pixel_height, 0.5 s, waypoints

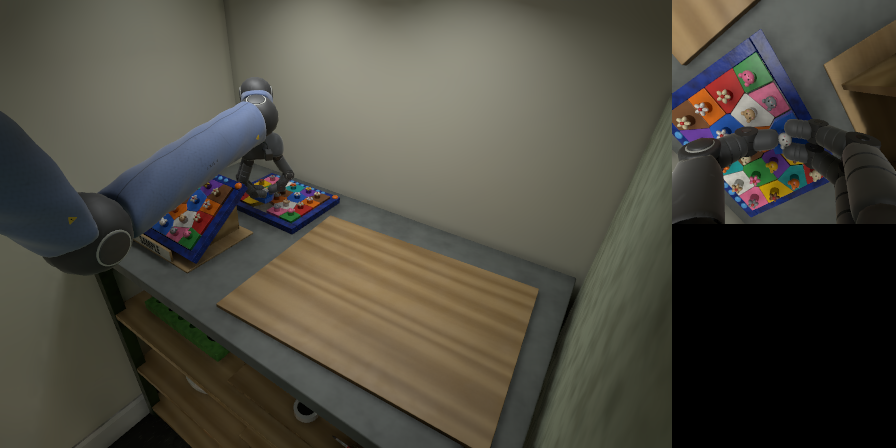R -180 504 937, 1 100 0, -94 1 -33, 4, tips 0 -17 158, 15 10 159, -15 10 160. Base. Camera 563, 1 54 84, 100 -2 0

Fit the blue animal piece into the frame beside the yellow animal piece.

R265197045501499500496t500502499i500498499m500498499
